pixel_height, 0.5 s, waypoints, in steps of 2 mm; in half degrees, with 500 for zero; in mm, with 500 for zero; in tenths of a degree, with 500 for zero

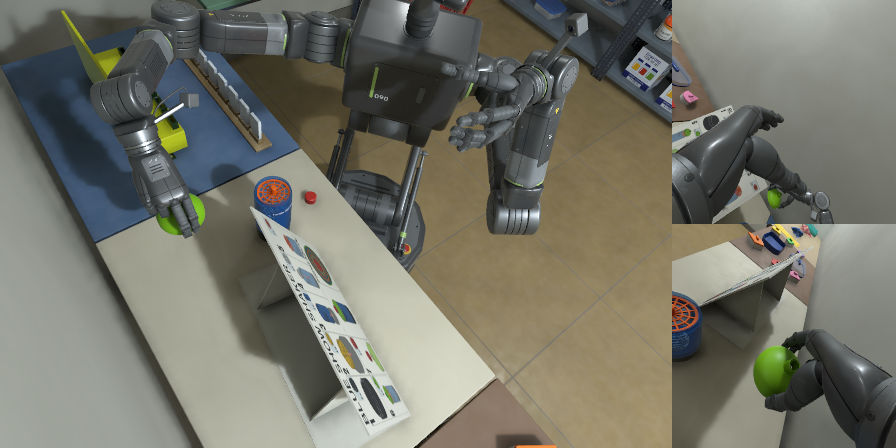R -212 738 481, 1 100 0, 54 0 -84, 80, tips 15 0 124, 24 95 125, 6 95 125, -10 43 56, -22 42 51. L 220 427 502, -100 -9 -4, -4 2 100, 96, tips 15 12 123, 21 -106 124, 4 -106 125, -13 -107 122, -28 -104 102. Base. Camera 1723, 10 84 54, 99 -11 0

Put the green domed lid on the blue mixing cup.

R239182500500429500486t502537497i498480501m500480499r500500500l500500500 L454094648500500500500 B500500500
